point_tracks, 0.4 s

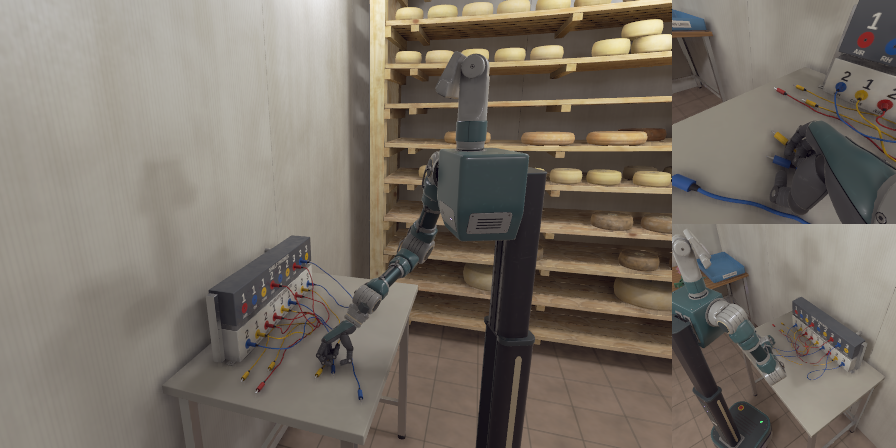R -1 425 1169, 3 98 -22, -100 3 -1, 13, tips 17 27 106, 17 67 108, 6 44 74, -10 40 65, -21 39 59. Base. Camera 733, -2 -96 -27
0: (333.3, 324.5, 1.195)
1: (340.2, 366.0, 1.169)
2: (329.0, 366.4, 1.169)
3: (0.017, 0.027, 0.106)
4: (0.017, 0.067, 0.108)
5: (0.006, 0.044, 0.074)
6: (-0.010, 0.040, 0.065)
7: (-0.021, 0.039, 0.059)
base: (0.000, 0.000, 0.000)

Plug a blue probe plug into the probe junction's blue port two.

0: (332.4, 325.1, 1.196)
1: (339.2, 366.6, 1.170)
2: (328.1, 367.0, 1.169)
6: (-0.010, 0.040, 0.066)
7: (-0.021, 0.040, 0.059)
